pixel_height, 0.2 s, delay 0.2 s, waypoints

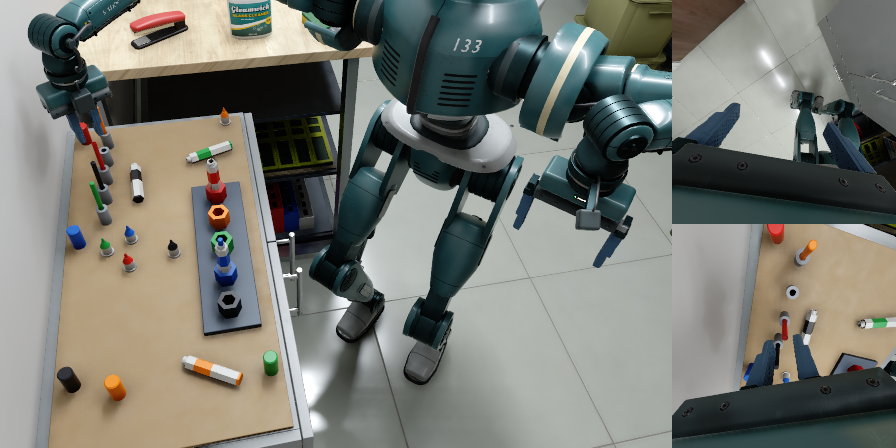R -442 791 872, 1 100 -1, 76 0 65, 25. L 350 662 536, 0 100 0, -84 0 55, 110. Base. Camera 939, 3 77 64, 100 -4 0

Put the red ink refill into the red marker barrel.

R088132145501500501500 L559237276
